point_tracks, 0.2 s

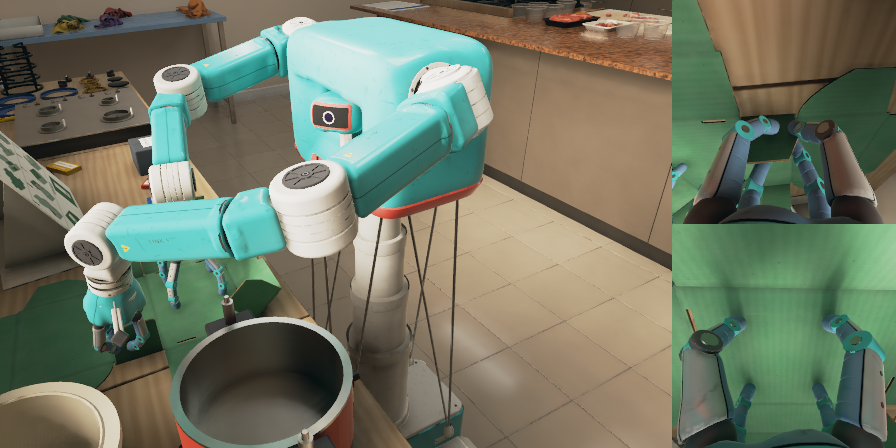R -271 115 1009, 4 87 49, -32 48 -82, 105, tips 0 -59 123, 60 0 123, 0 59 123, -59 0 123. L -334 181 826, -13 77 62, -36 55 -76, 16, tips 0 16 123, 16 0 123, 0 -14 123, -13 0 124. Base. Camera 607, -4 -87 -50
0: (181.7, 228.9, 0.950)
1: (210.0, 265.4, 1.060)
2: (174.4, 302.7, 0.958)
3: (0.000, -0.059, 0.123)
4: (0.060, 0.000, 0.123)
5: (0.000, 0.059, 0.123)
6: (-0.059, 0.000, 0.123)
10: (110.8, 284.9, 0.751)
11: (113.4, 347.2, 0.812)
12: (128.9, 330.5, 0.840)
13: (0.000, 0.016, 0.123)
14: (0.016, 0.000, 0.123)
15: (0.000, -0.014, 0.123)
16: (-0.013, 0.000, 0.124)
base: (0.000, 0.000, 0.000)

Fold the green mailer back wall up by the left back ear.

0: (184.5, 235.1, 0.958)
1: (211.8, 270.8, 1.068)
2: (177.6, 308.2, 0.967)
3: (0.000, -0.057, 0.123)
4: (0.061, 0.000, 0.124)
6: (-0.050, 0.000, 0.124)
10: (110.4, 285.4, 0.751)
11: (115.0, 345.5, 0.815)
12: (126.8, 332.9, 0.836)
13: (0.000, 0.012, 0.123)
14: (0.011, 0.000, 0.123)
15: (0.000, -0.008, 0.123)
16: (-0.008, 0.000, 0.123)
